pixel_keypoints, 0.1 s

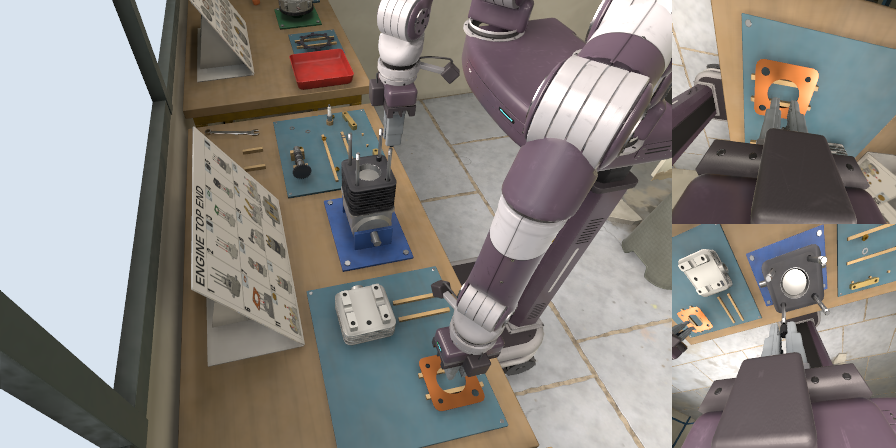R 108 -169 805, 2 66 75, -11 -74 66, 11. L 211 254 740, 2 66 75, -98 17 -12, 14. Base. Camera 787, -2 -66 -75

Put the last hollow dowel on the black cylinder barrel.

R560283503556375505553363500 L632666500609716500627710500 B500500500
